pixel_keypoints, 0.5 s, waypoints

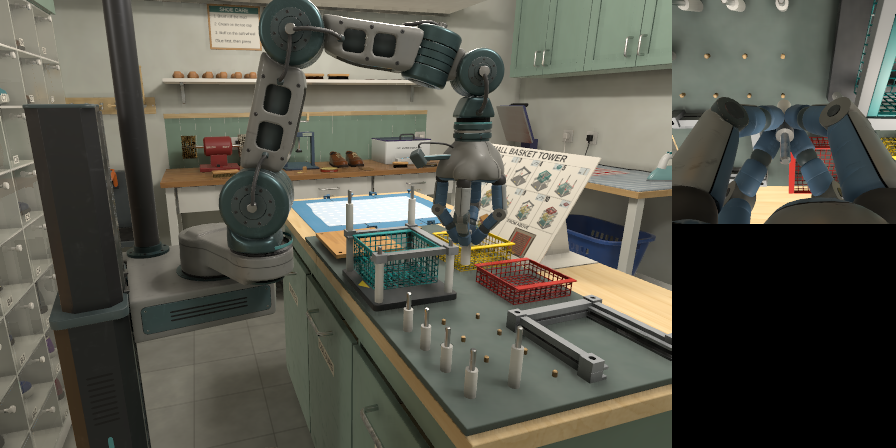R 224 17 754, 2 97 25, 47 -23 85, 10, tips 0 -13 157, 14 0 158, 0 15 158, -15 0 157. Base. Camera 391, -1 -96 -26

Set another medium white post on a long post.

R620375597615473599617469586t500510495i483500491m501484491r512500493 B500500500
